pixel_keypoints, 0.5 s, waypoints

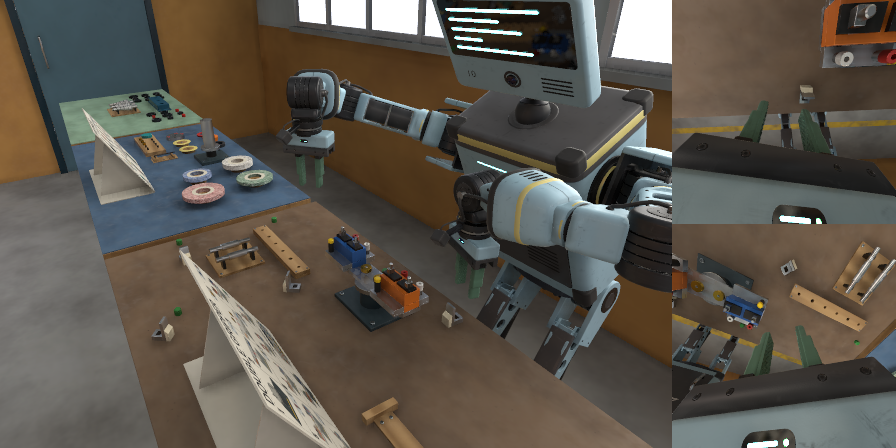R -60 -104 1119, 3 88 48, -93 -14 33, 33. L 266 124 950, 2 89 46, -25 -44 86, 44. Base. Camera 701, -3 -88 -47

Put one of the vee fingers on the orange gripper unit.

R453374552467442556446442542 L621532578607592570625614578 B500500500
